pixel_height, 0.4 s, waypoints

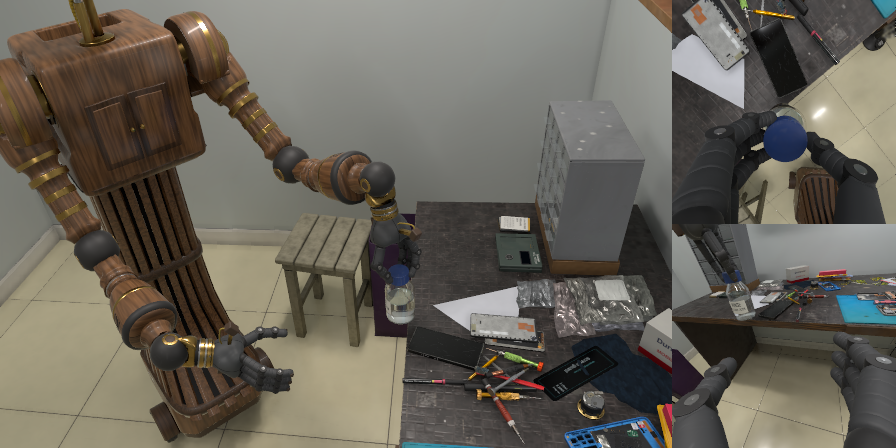R -197 912 795, 95 29 13, 13 3 -99, 110, tips 0 -65 145, 23 63 147, 0 63 147, -23 63 147. L 70 851 972, 15 97 -20, -80 0 -60, 41, tips 0 31 145, 23 -17 147, 0 -27 147, -23 -18 146. Camera 1014, -5 59 81, 100 9 0

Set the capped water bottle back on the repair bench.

R281355102500500500499t500500500i500500500m500500500r500501500 L432244164499450499485t500486497i500508498m500508498r500506498
